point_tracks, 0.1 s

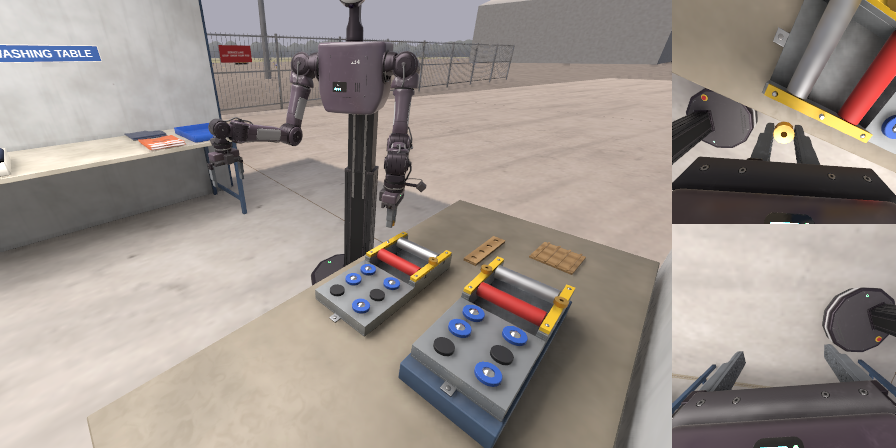R -446 -184 1288, 1 88 48, 69 -35 63, 110. L 192 -8 1077, 0 87 49, -44 44 -78, 27. Base. Camera 619, 0 -88 -48
0: (222.6, 150.3, 1.231)
1: (213.2, 183.0, 1.247)
2: (241.6, 174.9, 1.329)
10: (393.0, 188.8, 1.019)
11: (388.0, 223.7, 1.059)
12: (392.0, 217.8, 1.095)
base: (0.000, 0.000, 0.000)

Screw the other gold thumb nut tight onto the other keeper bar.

0: (222.7, 150.2, 1.231)
1: (213.2, 182.9, 1.247)
2: (241.7, 174.9, 1.330)
10: (391.5, 195.6, 0.986)
11: (386.8, 230.7, 1.030)
12: (390.0, 226.0, 1.057)
